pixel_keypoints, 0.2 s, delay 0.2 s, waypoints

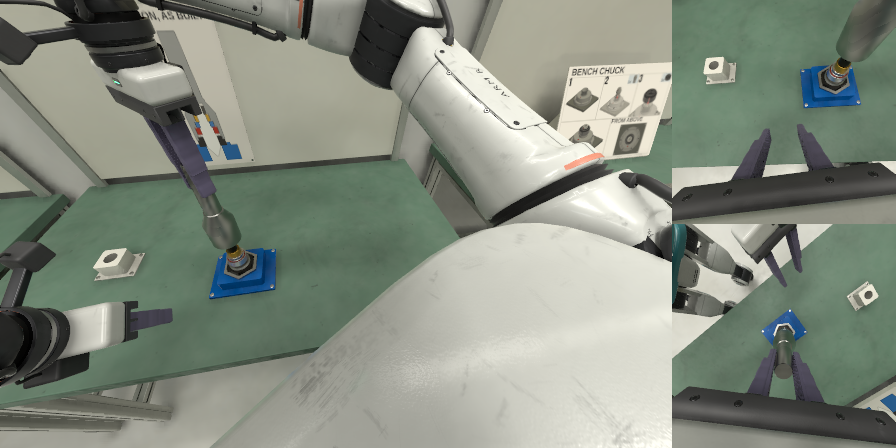R -226 -67 370, 0 68 73, -81 -43 40, 29. L -330 168 390, -11 29 95, 97 -19 17, 49. Base. Camera 1301, 0 -68 -73

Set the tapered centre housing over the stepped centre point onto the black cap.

R328353552374464547360451534 L244660497332635498289650499 B500500500
